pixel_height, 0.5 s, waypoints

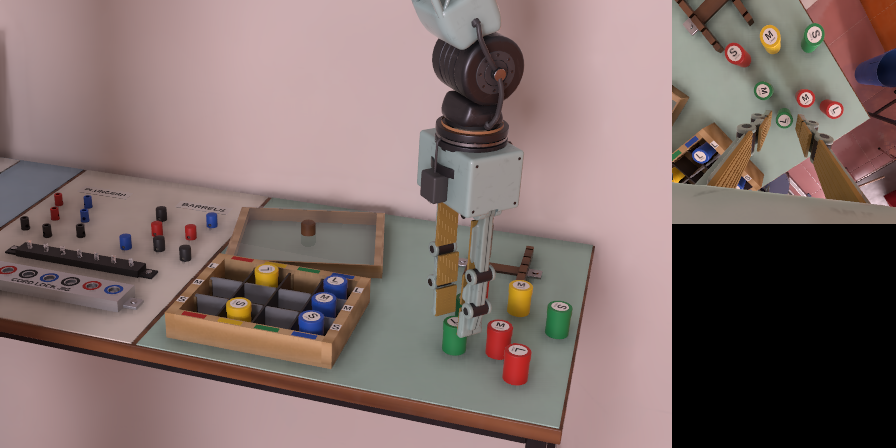R 175 674 1150, 0 100 0, 46 0 -89, 50. Base. Camera 740, 1 43 90, 100 -2 0

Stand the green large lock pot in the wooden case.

R456310061500500500481 B500500500
